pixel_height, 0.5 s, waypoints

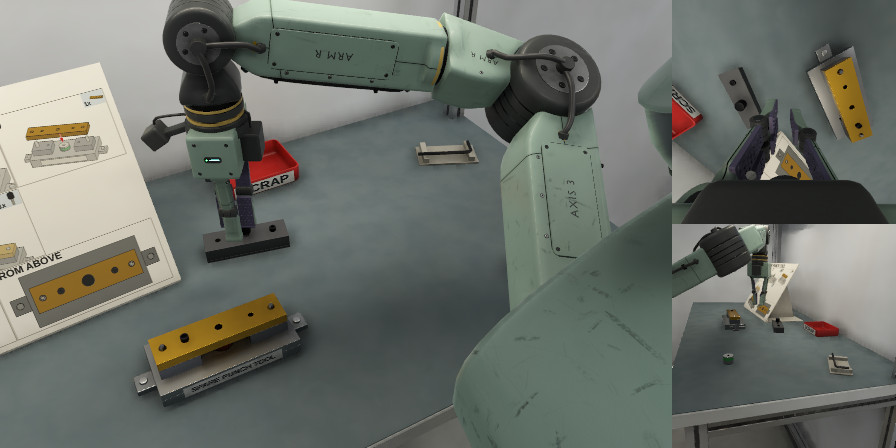R -137 474 579, 1 100 0, -4 1 -100, 16. Base. Camera 587, -2 64 77, 100 2 0

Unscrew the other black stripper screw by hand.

R210255109501617501500
